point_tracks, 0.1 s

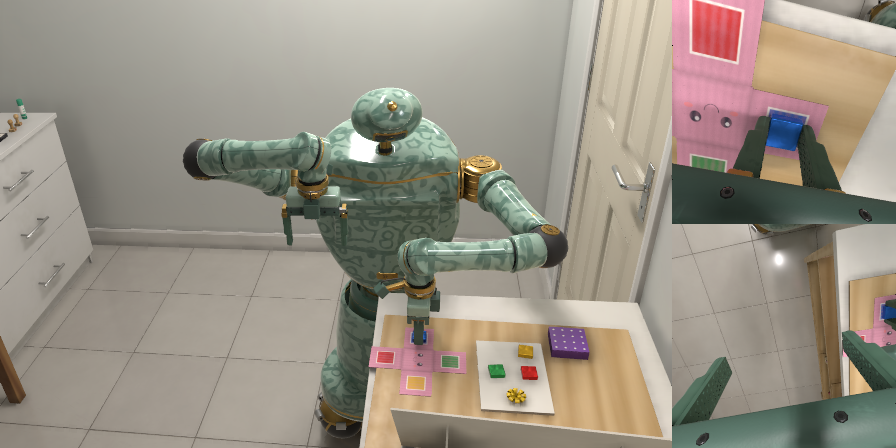R -42 33 1421, 5 85 52, 99 0 -11, 110. L 188 248 1454, 6 85 52, 15 -52 84, 29. Base. Camera 1005, -5 -85 -52
0: (311.9, 190.3, 1.358)
1: (286.9, 237.7, 1.428)
2: (345.2, 238.0, 1.414)
10: (418.4, 290.3, 1.392)
11: (418.4, 325.6, 1.474)
12: (417.4, 340.0, 1.433)
base: (0.000, 0.000, 0.000)

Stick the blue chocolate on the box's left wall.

0: (311.9, 190.4, 1.358)
1: (286.9, 237.9, 1.428)
2: (345.2, 238.2, 1.413)
10: (418.6, 292.7, 1.395)
11: (418.6, 328.9, 1.475)
12: (417.7, 340.9, 1.441)
